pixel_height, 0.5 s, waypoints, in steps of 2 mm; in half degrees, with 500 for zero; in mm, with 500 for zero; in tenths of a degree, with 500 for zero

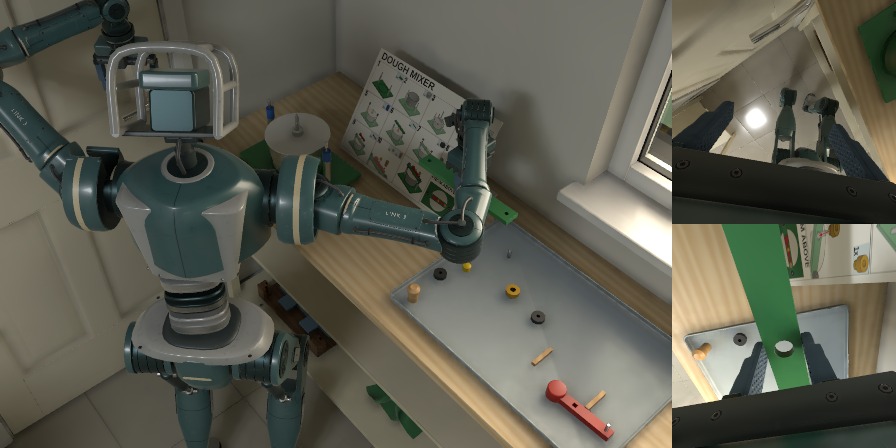R 293 1191 1249, 2 100 0, 75 -1 66, 40. L -479 1026 1414, 0 100 0, 100 0 -9, 110. Base. Camera 2203, -1 73 69, 100 1 0

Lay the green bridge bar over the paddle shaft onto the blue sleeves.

R390153513500500501460 L131085588 B500500500
